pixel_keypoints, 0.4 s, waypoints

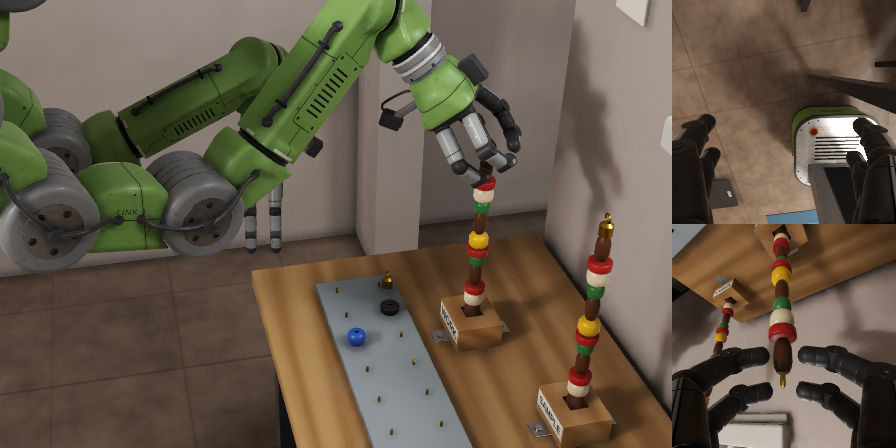R 199 -68 1190, 63 73 26, 27 -52 81, 23, tips 18 -19 130, 18 20 130, -18 19 131, -18 -19 131. L -110 -10 1562, 0 84 54, 3 54 -84, 126, tips 18 74 147, 18 -74 147, -18 -74 147, -18 74 147. Base. Camera 843, 0 -84 -54

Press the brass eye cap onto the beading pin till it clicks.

R585294505643422507648398503t500501500i500500500m500500500r500500500 L426388500i500500500m500500500 B500500500
